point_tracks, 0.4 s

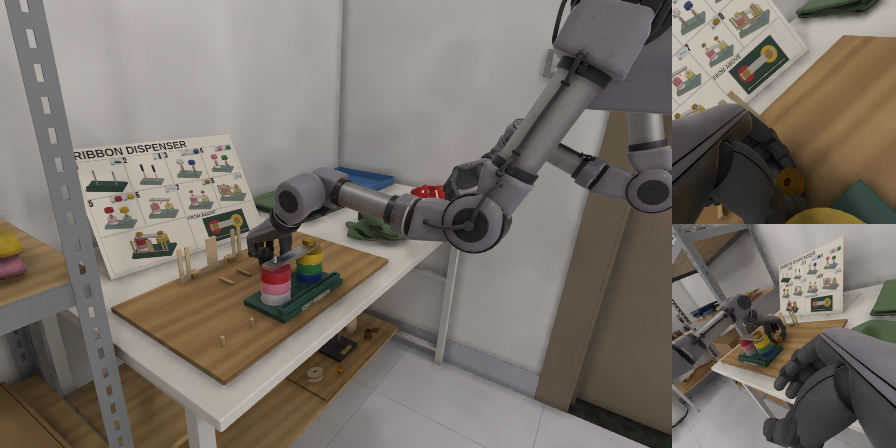R 314 -68 949, -24 76 -61, -97 -12 23, 29, tips 15 25 125, 22 69 126, 5 69 125, -13 70 122, -33 70 109. L -138 97 890, -3 94 35, 70 27 -66, 25, tips 15 -24 125, 22 -63 126, 5 -64 125, -11 -40 66, -27 -38 60. Base. Camera 437, 3 -94 -35
0: (467.1, 161.8, 1.022)
1: (476.3, 195.8, 0.943)
2: (455.0, 193.7, 0.954)
3: (0.015, 0.025, 0.125)
4: (0.022, 0.069, 0.126)
5: (0.005, 0.069, 0.125)
6: (-0.013, 0.070, 0.122)
7: (-0.033, 0.070, 0.109)
10: (272.7, 216.0, 0.848)
11: (280.1, 269.6, 0.875)
12: (268.0, 262.8, 0.904)
13: (0.015, -0.024, 0.125)
14: (0.022, -0.063, 0.126)
15: (0.005, -0.064, 0.125)
16: (-0.011, -0.040, 0.066)
17: (-0.027, -0.038, 0.060)
base: (0.000, 0.000, 0.000)

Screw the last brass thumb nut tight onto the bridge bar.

0: (467.1, 161.7, 1.022)
1: (476.3, 195.8, 0.943)
2: (454.9, 193.7, 0.954)
5: (0.005, 0.068, 0.125)
7: (-0.033, 0.071, 0.109)
10: (272.3, 202.9, 0.830)
11: (277.9, 256.8, 0.863)
12: (269.4, 252.7, 0.882)
13: (0.015, -0.030, 0.123)
14: (0.022, -0.061, 0.125)
15: (0.005, -0.060, 0.125)
16: (-0.011, -0.040, 0.065)
17: (-0.027, -0.038, 0.059)
